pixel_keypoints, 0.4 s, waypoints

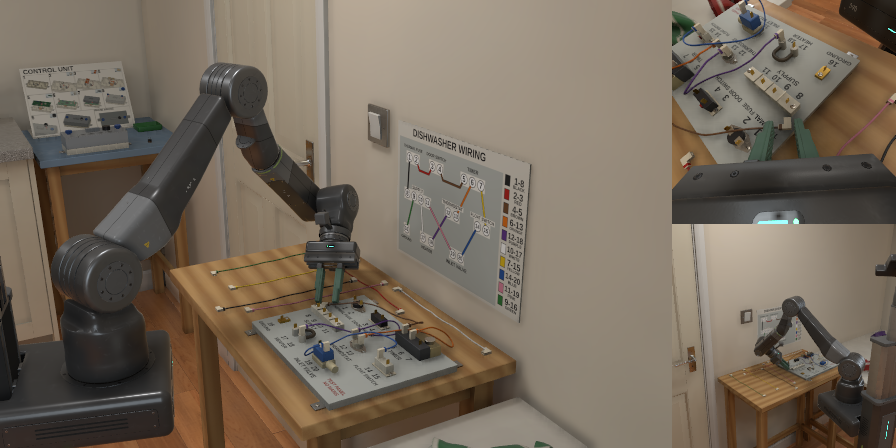R -18 154 1623, -11 90 -42, -97 0 25, 26. Base. Camera 723, -1 -94 -34

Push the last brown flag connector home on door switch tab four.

R497530500495608502486608498 B500500500
